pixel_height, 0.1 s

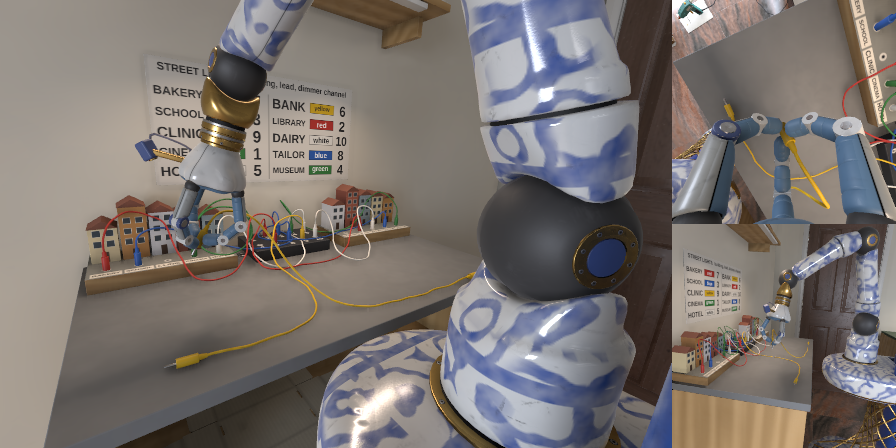R -203 151 448, -27 96 -2, 28 10 95, 8, tips 0 -11 139, 11 4 132, -12 4 132. Base. Camera 279, 1 25 97, 100 -4 0

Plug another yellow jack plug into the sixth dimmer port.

R216226135514472501492t500504498i484494487m516496489 B500500500
